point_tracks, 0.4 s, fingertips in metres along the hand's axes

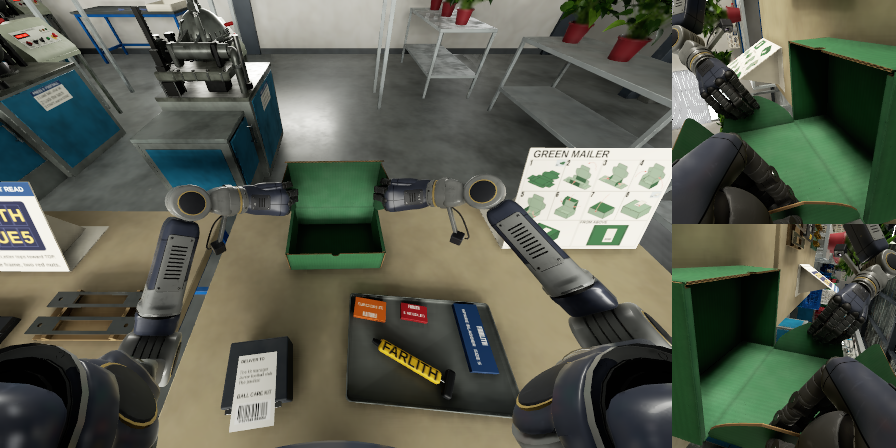R 132 -73 612, -25 -23 94, -96 20 -20, 0, tips 15 36 123, 21 48 125, 4 50 124, -12 53 120, -27 51 109. L -131 -63 605, 17 -25 95, -98 -13 14, 0, tips 15 -35 124, 20 -48 125, 3 -48 125, -12 -53 120, -27 -54 109. Base. Head 0 50. Camera 1376, 0 -64 -77
0: (407.5, 203.1, 0.499)
1: (386.6, 195.8, 0.614)
2: (379.9, 197.1, 0.610)
3 thumb: (0.015, 0.036, 0.123)
4 index: (0.021, 0.048, 0.125)
5 middle: (0.004, 0.050, 0.124)
6 ring: (-0.012, 0.053, 0.120)
7 little: (-0.027, 0.051, 0.109)
10: (265.6, 208.0, 0.491)
11: (282.8, 199.3, 0.607)
12: (289.9, 200.2, 0.604)
13 thumb: (0.015, -0.035, 0.124)
14 index: (0.020, -0.048, 0.125)
15 middle: (0.003, -0.048, 0.125)
16 ring: (-0.012, -0.053, 0.120)
17 little: (-0.027, -0.054, 0.109)
base: (0.000, 0.000, 0.000)
head: (0.001, 0.872)

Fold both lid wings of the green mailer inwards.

0: (407.4, 203.0, 0.500)
1: (387.7, 195.6, 0.615)
2: (378.7, 197.3, 0.610)
3 thumb: (0.015, 0.031, 0.123)
4 index: (0.021, 0.054, 0.125)
5 middle: (0.004, 0.055, 0.124)
6 ring: (-0.012, 0.058, 0.120)
7 little: (-0.027, 0.056, 0.109)
10: (265.9, 208.1, 0.492)
11: (282.5, 199.3, 0.608)
12: (290.6, 200.3, 0.605)
13 thumb: (0.015, -0.030, 0.124)
14 index: (0.020, -0.048, 0.123)
15 middle: (0.004, -0.054, 0.125)
16 ring: (-0.012, -0.059, 0.120)
17 little: (-0.027, -0.059, 0.109)
